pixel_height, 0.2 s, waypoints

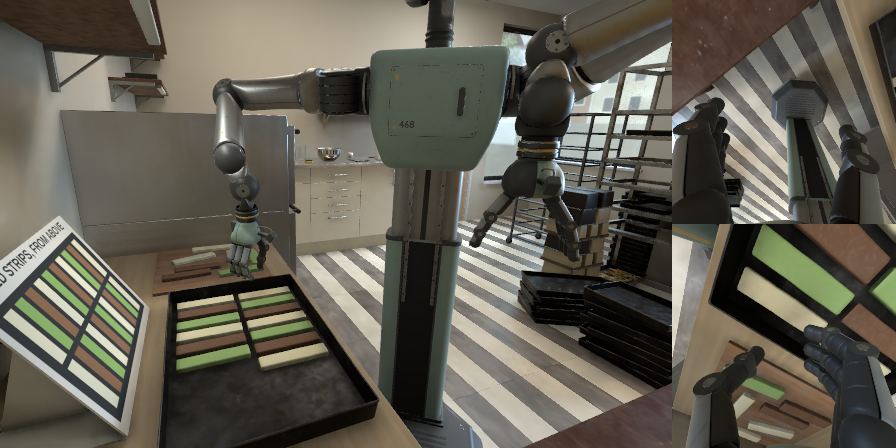R -226 391 915, 1 99 10, -49 9 -87, 46, tips 0 -32 145, 23 31 146, 0 31 147, -23 31 147. L 329 196 588, 0 100 0, -96 0 27, 126, tips 0 76 145, 23 -74 147, 0 -74 147, -23 -74 147. Base. Camera 472, 0 27 96, 100 -2 0

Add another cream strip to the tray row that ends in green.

R246261081498516501501t500500500i500500500m500500500r500500500 L521242276 B500500500
